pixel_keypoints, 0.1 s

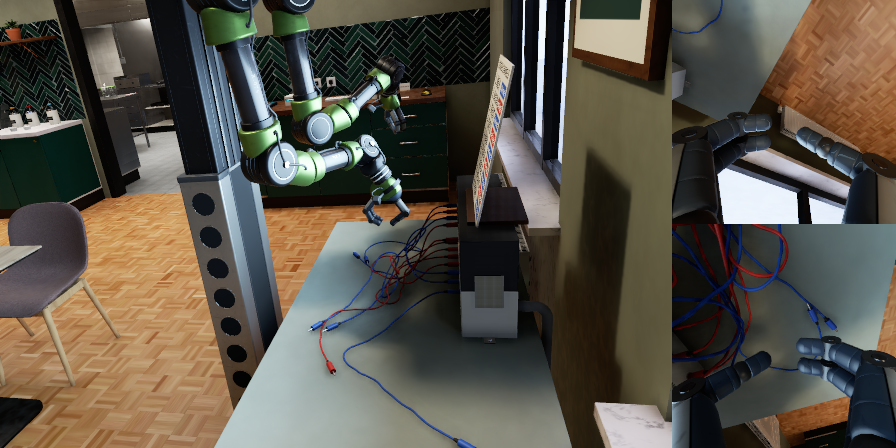R 148 1 1461, 5 88 48, -94 -13 32, 24, tips 0 -21 129, 12 20 130, -12 20 131. L 217 -326 1757, 27 89 37, -26 -30 92, 24, tips 0 21 130, 12 -20 130, -12 -20 130. Base. Camera 679, -11 -93 -36

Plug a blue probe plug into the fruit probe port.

R533461531540515535523516522t500500500i500500500m500500500 L552313500557361503563364497t500500500i500501500m500500500 B500500500
